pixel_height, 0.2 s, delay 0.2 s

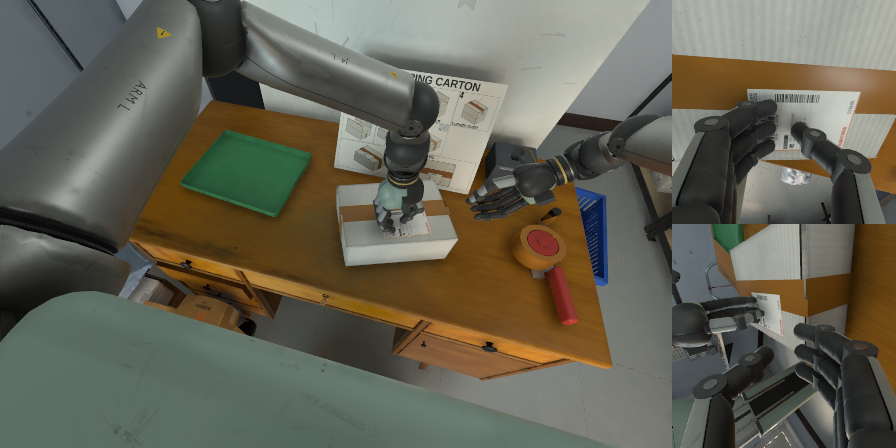R 316 531 395, -80 59 -7, 59 81 5, 20, tips 0 -19 145, 23 19 146, 0 18 147, -23 18 146. L 144 576 382, 10 99 0, 99 -10 8, 14, tips 0 16 145, 23 -16 147, 0 -16 147, -23 -15 147. Base. Head 15 57. Camera 701, 0 84 54, 100 0 0

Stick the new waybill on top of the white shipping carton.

R476202168500500500501t500500500i500500500m500501500r500500500 L418218119500500500499t500501500i500501500m500502500r500501500 E499500
